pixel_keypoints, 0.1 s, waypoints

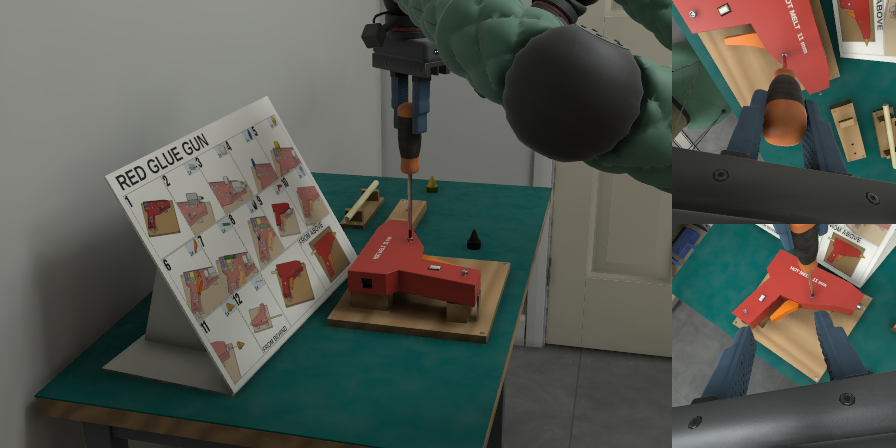R 228 -189 1328, -59 80 -8, -46 -26 85, 50. L 105 -143 1317, 2 94 34, -61 -26 75, 29. Base. Camera 594, -3 -93 -36

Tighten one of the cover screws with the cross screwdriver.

R706201499673305500644295500 L573223501570346500575356502 B500500500
